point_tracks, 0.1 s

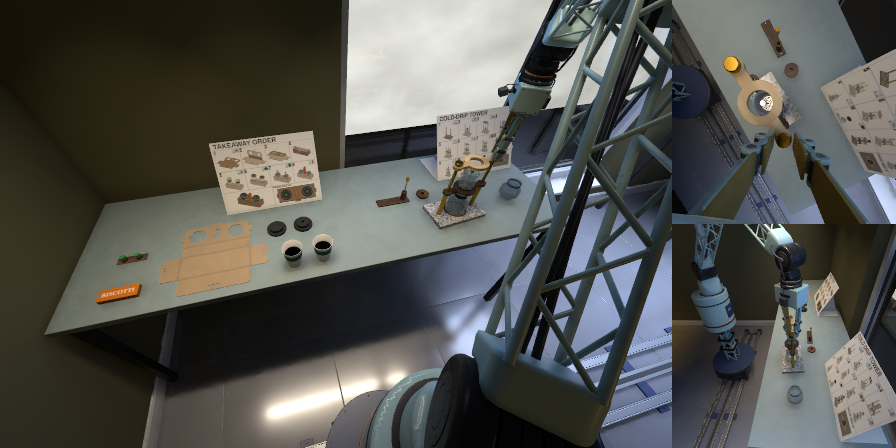R 594 -268 974, 0 66 75, 38 -69 62, 36. Base. Camera 847, 0 -66 -75
0: (514.2, 118.1, 0.884)
1: (497.6, 153.7, 0.957)
2: (497.6, 145.7, 0.991)
base: (0.000, 0.000, 0.000)

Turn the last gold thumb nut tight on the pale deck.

0: (514.1, 118.1, 0.884)
1: (500.6, 154.1, 0.955)
2: (494.8, 145.3, 0.993)
